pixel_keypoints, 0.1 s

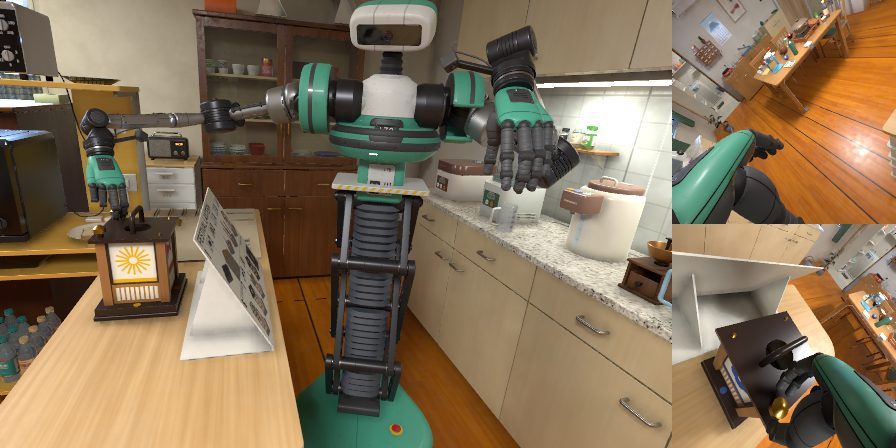R -554 -33 949, -17 90 41, 62 42 -66, 36, tips 15 21 124, 24 72 125, 6 72 125, -10 40 66, -21 39 60. L 256 -77 592, -6 95 32, 10 -31 95, 96, tips 15 12 123, 21 -106 124, 4 -106 125, -13 -107 122, -28 -104 102. Base. Camera 1367, 6 -95 -32

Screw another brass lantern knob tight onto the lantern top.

R279411501279474497284485504t500505500i500495500m500493501r500500500l500500500 L676306500 B500500500
